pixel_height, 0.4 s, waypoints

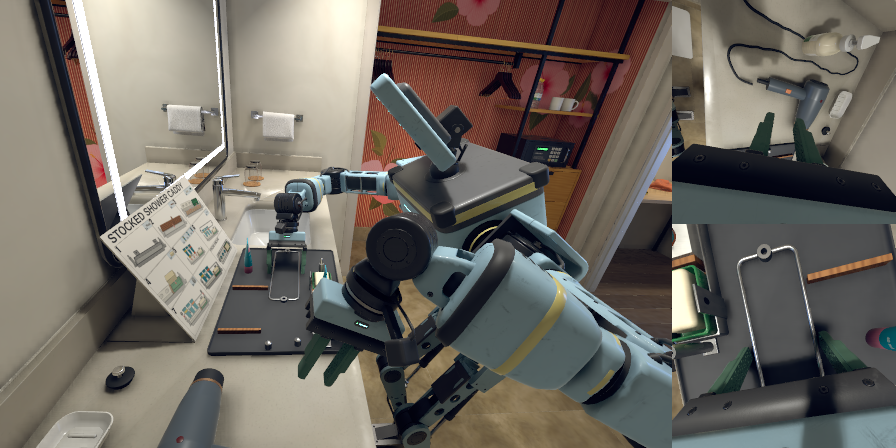R -111 546 829, 4 91 -40, -99 0 -10, 93. L 5 347 294, -40 91 -7, -91 -41 -9, 28. Base. Camera 567, 3 41 91, 100 -8 0

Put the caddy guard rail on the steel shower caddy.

R285267026500501501481 B500500500
